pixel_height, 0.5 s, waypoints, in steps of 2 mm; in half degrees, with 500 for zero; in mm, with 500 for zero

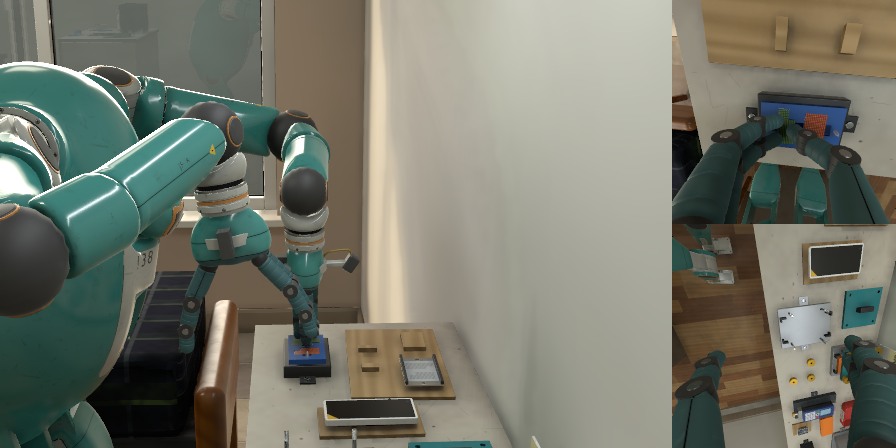R -100 405 965, 16 99 -4, 99 -16 1, 126, tips 0 -75 146, 12 74 147, -12 74 147. L -44 546 1298, 1 100 9, 6 9 -99, 3, tips 0 11 145, 12 -9 147, -12 -9 146. Camera 1391, 0 27 96, 100 -1 0

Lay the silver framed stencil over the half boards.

Ri500500500m500500500 L305330424500500500507t500503500i500496500m500496500
